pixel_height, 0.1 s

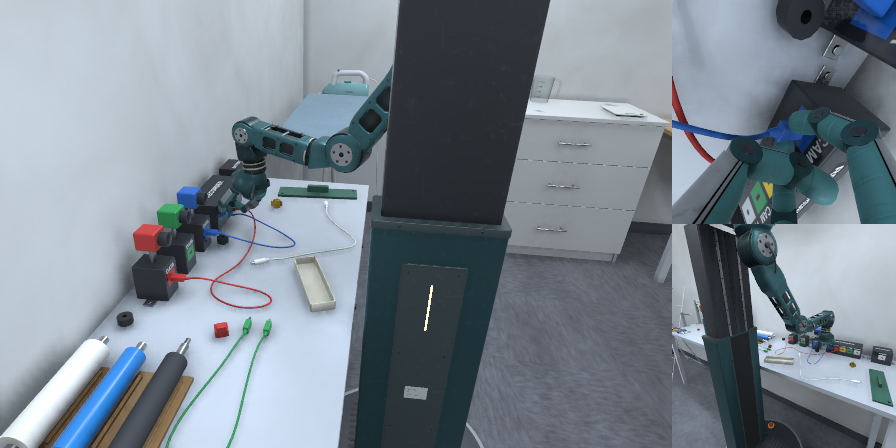R -269 546 1139, -53 84 13, -81 -55 19, 24, tips 0 29 106, 12 7 151, -16 9 153. Base. Camera 596, 2 45 89, 100 -4 0

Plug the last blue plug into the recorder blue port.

R230213049500500500485t500500500i482490489m519489490 B500500500
